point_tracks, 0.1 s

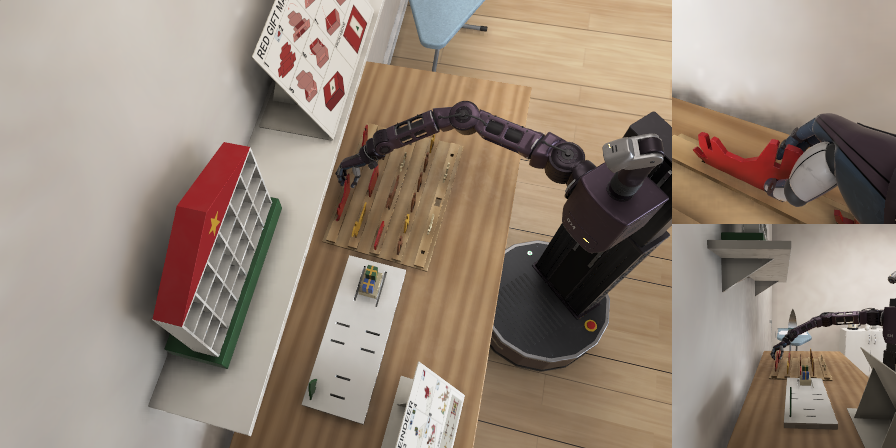R 39 -135 1958, -9 80 59, -95 -26 20, 23, tips 13 22 104, 18 57 105, 3 57 105, -10 58 103, -23 59 92. Base. Camera 1794, -8 -42 -90
0: (350.4, 151.3, 1.886)
1: (352.7, 184.2, 1.953)
2: (340.6, 181.1, 1.962)
3: (0.013, 0.022, 0.104)
4: (0.018, 0.057, 0.105)
5: (0.003, 0.057, 0.105)
6: (-0.010, 0.058, 0.103)
7: (-0.023, 0.059, 0.092)
base: (0.000, 0.000, 0.000)

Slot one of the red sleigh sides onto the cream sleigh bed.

0: (350.4, 151.3, 1.886)
1: (350.9, 183.7, 1.955)
2: (342.3, 181.5, 1.961)
3: (0.014, 0.033, 0.104)
4: (0.018, 0.049, 0.105)
5: (0.003, 0.049, 0.106)
6: (-0.010, 0.059, 0.103)
7: (-0.023, 0.060, 0.092)
